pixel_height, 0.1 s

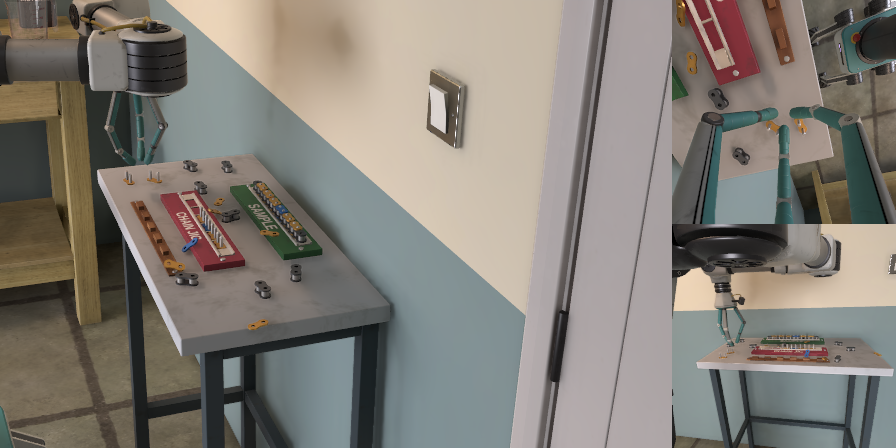R -366 689 1865, 4 100 -1, -90 4 42, 19, tips 0 -16 199, 14 8 200, -14 8 200. Base. Camera 756, 1 40 92, 100 -3 0

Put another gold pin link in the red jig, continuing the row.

R132155062500476502501t500500500i500500500m500500500
